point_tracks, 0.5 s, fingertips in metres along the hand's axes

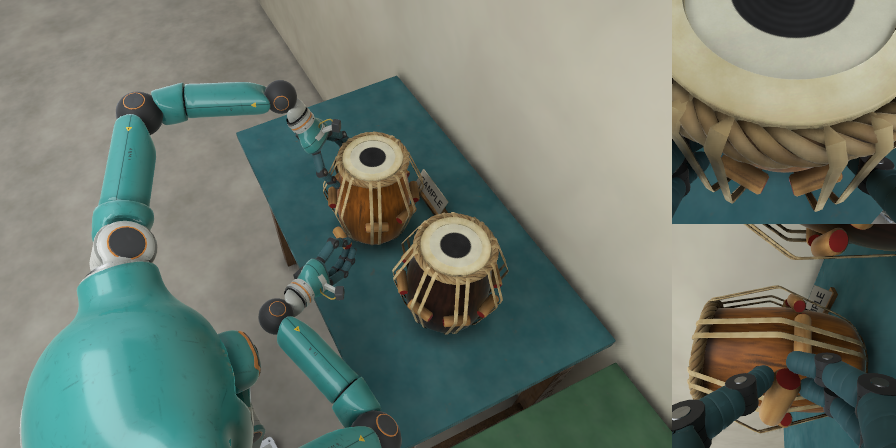R 25 54 1174, 62 -57 54, 16 77 62, 12, tips 0 -16 145, 12 10 144, -12 18 147. L 14 -138 1266, 58 60 55, -32 79 -53, 93, tips 0 51 146, 12 -57 146, -12 -63 146. Base. Camera 1919, -7 -58 -81
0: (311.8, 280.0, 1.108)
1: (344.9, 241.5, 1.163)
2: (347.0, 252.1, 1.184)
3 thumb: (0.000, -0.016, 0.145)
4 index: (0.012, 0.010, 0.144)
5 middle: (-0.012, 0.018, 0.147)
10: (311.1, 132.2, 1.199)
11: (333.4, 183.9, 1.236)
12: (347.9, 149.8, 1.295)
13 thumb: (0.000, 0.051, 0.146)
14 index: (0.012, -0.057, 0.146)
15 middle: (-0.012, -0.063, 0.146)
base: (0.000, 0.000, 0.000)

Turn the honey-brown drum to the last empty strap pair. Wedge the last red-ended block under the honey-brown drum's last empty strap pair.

0: (313.7, 276.5, 1.113)
1: (348.4, 241.3, 1.170)
2: (349.6, 247.8, 1.183)
3 thumb: (0.000, -0.010, 0.143)
4 index: (0.012, 0.010, 0.145)
5 middle: (-0.012, 0.007, 0.144)
10: (311.2, 132.4, 1.199)
11: (331.0, 189.4, 1.226)
12: (350.0, 145.7, 1.303)
13 thumb: (0.000, 0.072, 0.147)
14 index: (0.012, -0.074, 0.146)
15 middle: (-0.012, -0.075, 0.147)
